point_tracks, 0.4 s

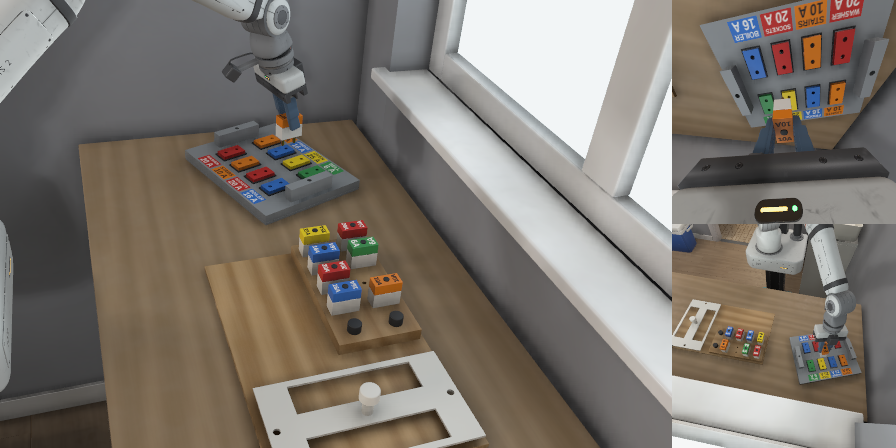R -90 -201 1398, 15 72 68, -57 -50 65, 23. Camera 776, 7 -82 -57
0: (275.9, 64.8, 1.316)
1: (294.3, 123.3, 1.384)
2: (282.6, 114.2, 1.412)

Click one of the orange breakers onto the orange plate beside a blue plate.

0: (258.5, 52.7, 1.393)
1: (273.4, 106.0, 1.469)
2: (267.8, 102.2, 1.482)
